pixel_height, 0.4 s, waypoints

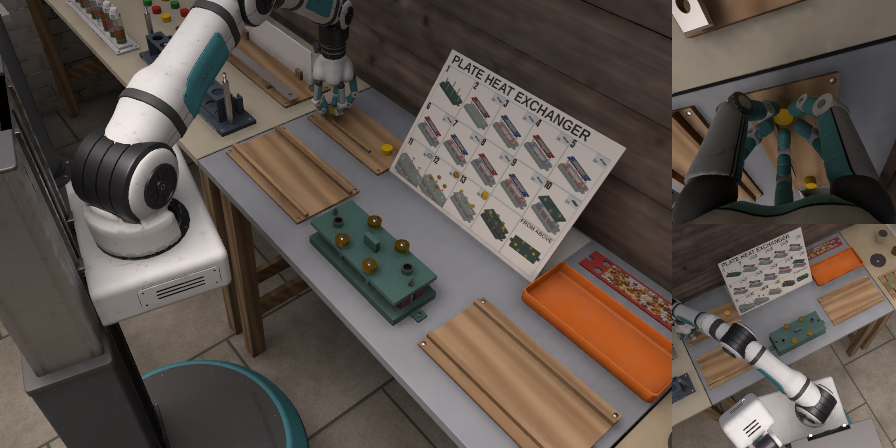R 8 851 1258, 0 100 0, 86 -1 -50, 26, tips 0 -22 145, 21 -7 145, 12 17 145, -12 17 145, -20 -7 145. Base. Camera 886, 1 71 70, 100 -2 0

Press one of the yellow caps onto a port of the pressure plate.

R332108031501501501506t500499502i501500502m501501502r498502502l498500502
